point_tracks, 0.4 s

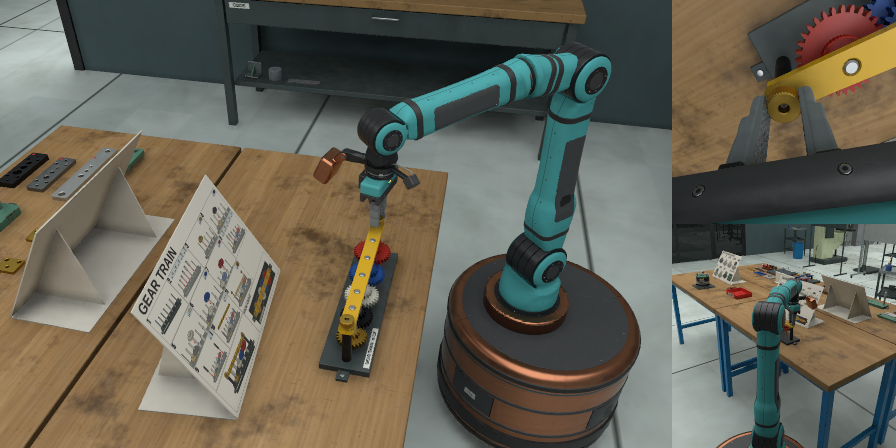R 97 -14 1412, 0 81 59, -44 53 -72, 26. Base. Camera 1818, 0 -80 -60
0: (378.9, 172.7, 1.342)
1: (380.4, 211.7, 1.429)
2: (372.8, 222.0, 1.396)
base: (0.000, 0.000, 0.000)

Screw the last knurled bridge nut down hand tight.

0: (378.8, 173.2, 1.341)
1: (384.1, 216.5, 1.414)
2: (368.9, 217.4, 1.411)
